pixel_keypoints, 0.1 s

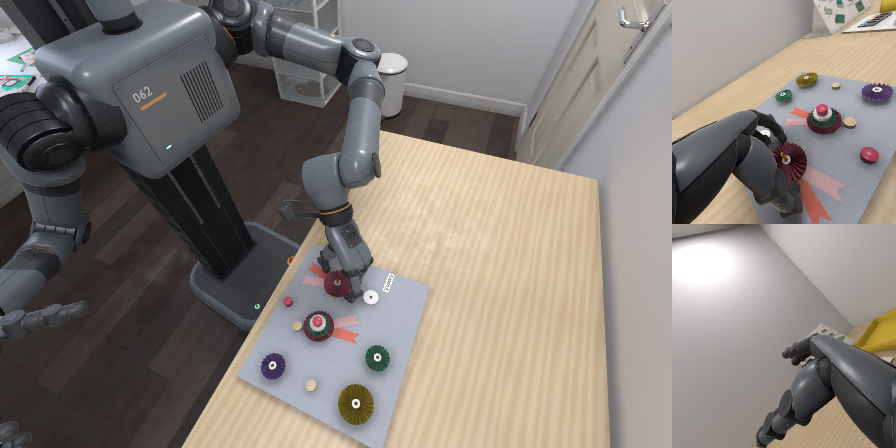R -299 136 311, 100 -7 2, 6 61 -79, 96, tips 17 -13 122, 29 106 124, 6 107 125, -18 107 121. L 6 119 636, -18 69 70, -68 -60 42, 39, tips 17 -8 116, 27 -84 118, 6 -44 71, -13 -40 63. Camera 602, -5 -59 -81

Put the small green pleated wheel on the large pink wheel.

R110715500 L514528499491568501513600497t500501501i500500500m500500502r500500502
